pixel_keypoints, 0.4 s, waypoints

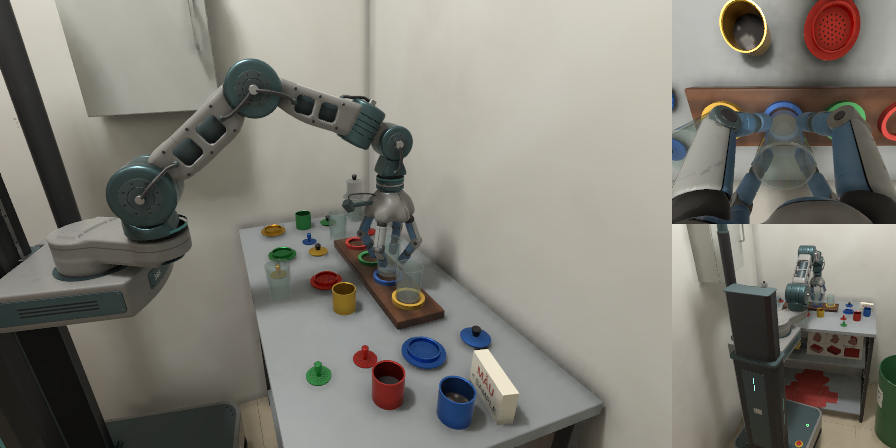R 122 70 846, 3 92 39, 45 -36 82, 47, tips 0 -33 157, 33 0 157, 0 33 157, -34 0 158. Camera 486, -3 -92 -39

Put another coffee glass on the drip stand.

R551477501547556510554541495t500510497i484500494m500484493r517500494
